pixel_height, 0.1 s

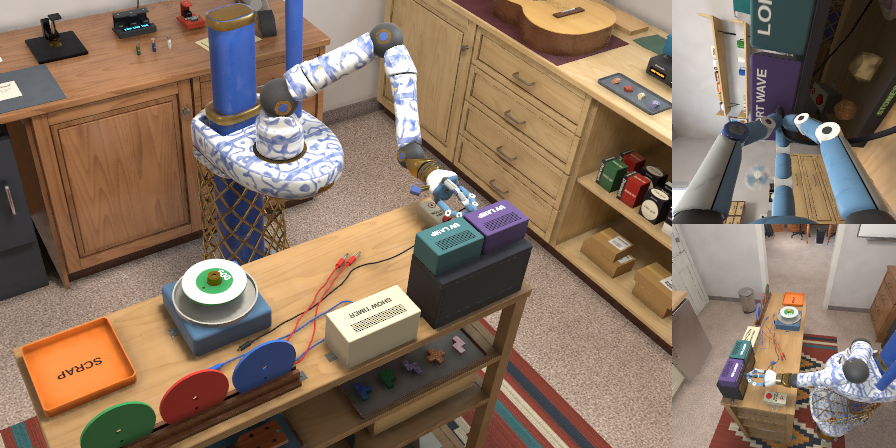R 394 1212 1511, 54 5 -84, 29 93 24, 1, tips 0 -11 147, 7 3 146, -7 3 146. Base. Camera 1385, 3 64 76, 100 -5 0

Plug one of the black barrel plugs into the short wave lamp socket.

R469210172500500500501t500510495i481493487m519492487 B500500500
